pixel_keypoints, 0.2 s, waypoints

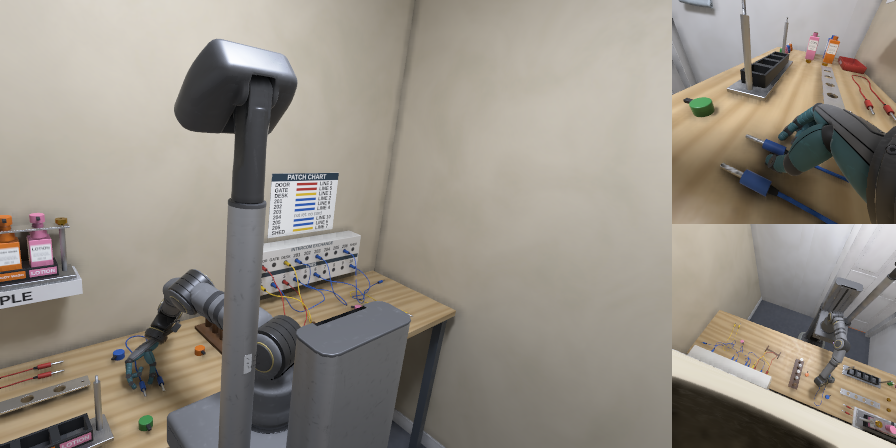R -538 440 1061, 25 94 -24, -81 7 -59, 16, tips 13 20 104, 13 59 105, 6 37 62. Base. Camera 777, 11 -96 -26

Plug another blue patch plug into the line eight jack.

R301673500316734502298742498t500500500i500500500m500500500 B500500500
